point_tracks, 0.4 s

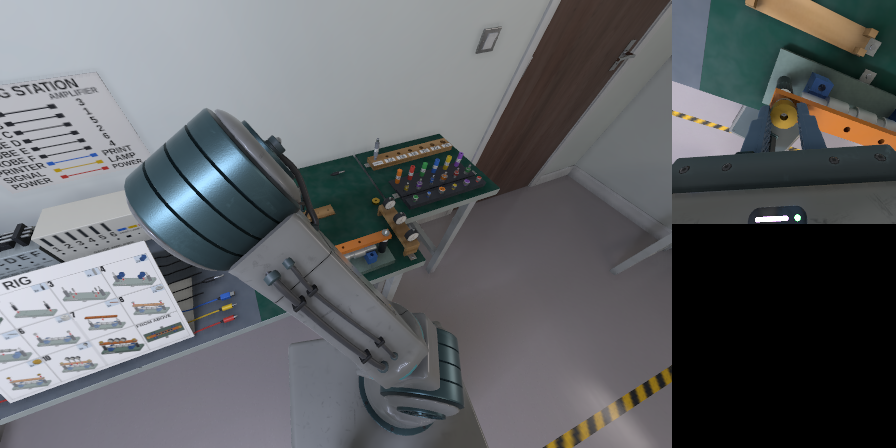R -108 94 733, 0 62 78, 67 -58 46, 27. Base. Head -9 52. Camera 773, 0 -62 -78
0: (290.2, 230.8, 0.639)
1: (289.4, 262.5, 0.722)
2: (302.0, 251.6, 0.744)
base: (0.000, 0.000, 0.000)
head: (-0.149, 0.900)

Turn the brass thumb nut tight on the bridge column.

0: (290.1, 230.9, 0.639)
1: (292.0, 257.2, 0.732)
2: (299.4, 256.7, 0.733)
head: (-0.146, 0.900)
